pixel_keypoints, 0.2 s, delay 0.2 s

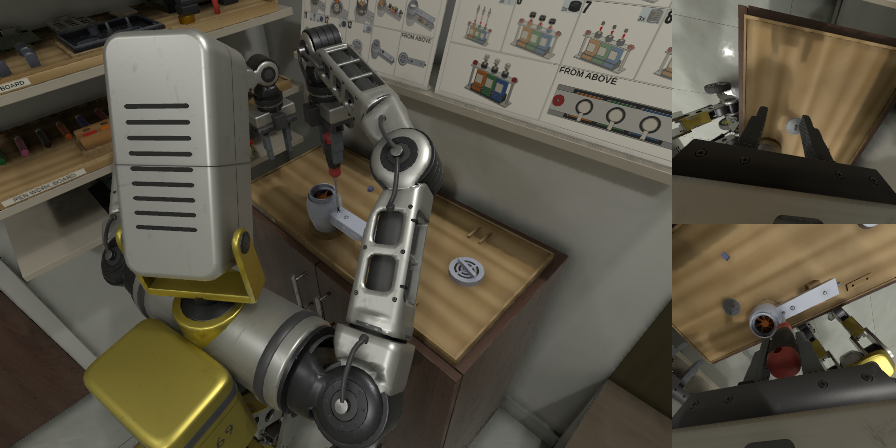R -7 -146 795, 8 74 66, 48 56 -68, 33. L -148 -194 1018, 9 74 67, 78 -47 42, 45. Base. Camera 683, -9 -74 -67

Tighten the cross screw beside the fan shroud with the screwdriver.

R490312504500388497492402511 L434325500 B500500500
